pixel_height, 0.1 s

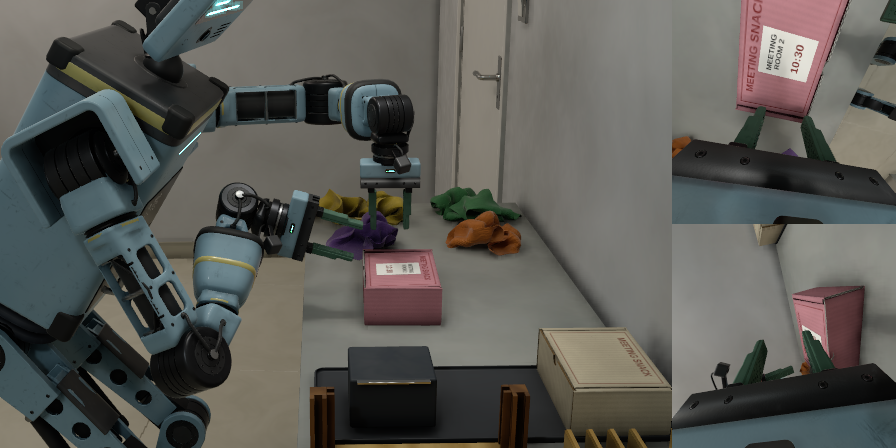R 25 515 1544, 96 28 -1, -28 96 1, 50. L 100 525 1680, 1 100 0, -100 1 2, 51. Base. Camera 662, 0 30 95, 100 0 0

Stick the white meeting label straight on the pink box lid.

R350239147500500500500 L386206154500500500500
